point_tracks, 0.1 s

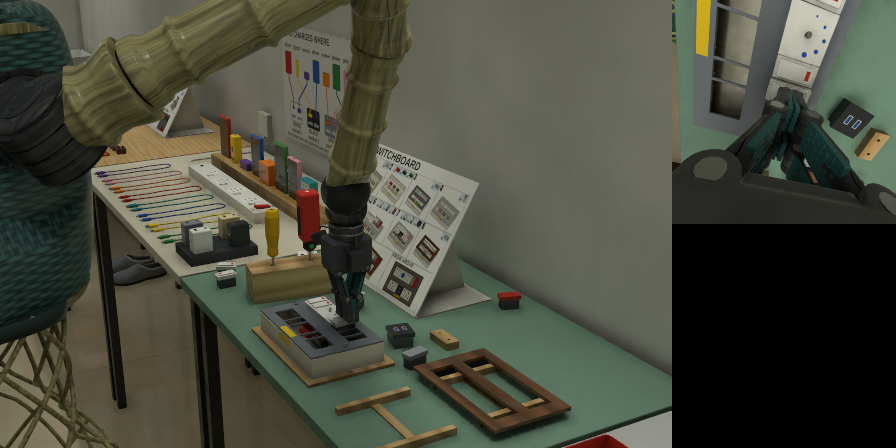R 21 159 1693, 2 94 33, 89 -16 42, 0. Base. Camera 789, -2 -95 -32
0: (345.5, 248.2, 1.653)
1: (341.5, 310.1, 1.689)
2: (351.1, 307.9, 1.697)
base: (0.000, 0.000, 0.000)

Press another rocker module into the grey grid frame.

0: (345.3, 249.8, 1.655)
1: (341.4, 311.7, 1.690)
2: (351.0, 309.5, 1.699)
